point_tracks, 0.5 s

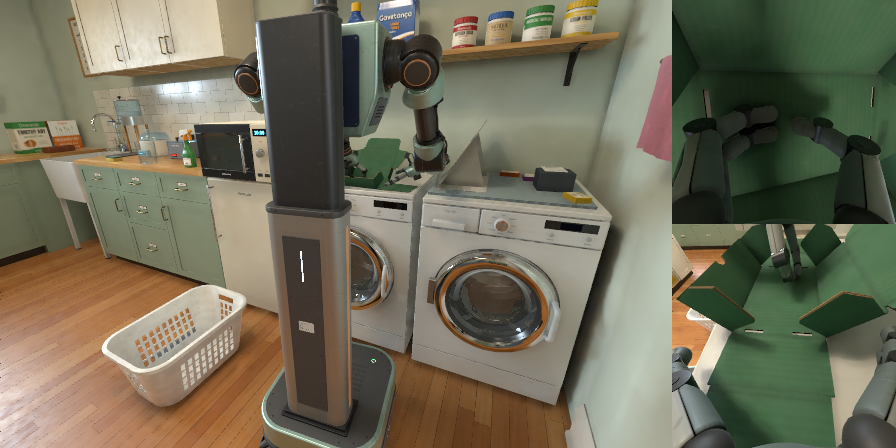R 251 -200 1422, -78 32 54, 43 -35 83, 126, tips 0 -102 126, 12 100 130, -12 103 128. L 113 -211 1515, 42 79 45, 77 -4 -64, 12, tips 0 15 130, 12 -14 130, -12 -13 129. Base. Camera 1195, -3 -94 -35
0: (413.5, 168.5, 1.357)
1: (384.9, 183.3, 1.361)
2: (394.0, 175.8, 1.483)
3: (0.000, -0.102, 0.126)
4: (0.012, 0.100, 0.130)
5: (-0.012, 0.103, 0.128)
10: (348.3, 158.2, 1.461)
11: (360.7, 179.5, 1.505)
12: (355.4, 180.3, 1.525)
13: (0.000, 0.015, 0.130)
14: (0.012, -0.014, 0.130)
15: (-0.012, -0.013, 0.129)
base: (0.000, 0.000, 0.000)

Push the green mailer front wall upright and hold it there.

0: (406.4, 172.6, 1.380)
1: (377.8, 185.7, 1.381)
2: (386.6, 177.9, 1.503)
4: (0.012, 0.102, 0.128)
5: (-0.012, 0.102, 0.128)
10: (348.5, 160.6, 1.464)
11: (361.0, 181.7, 1.508)
12: (355.6, 182.6, 1.529)
14: (0.012, -0.015, 0.130)
15: (-0.012, -0.016, 0.132)
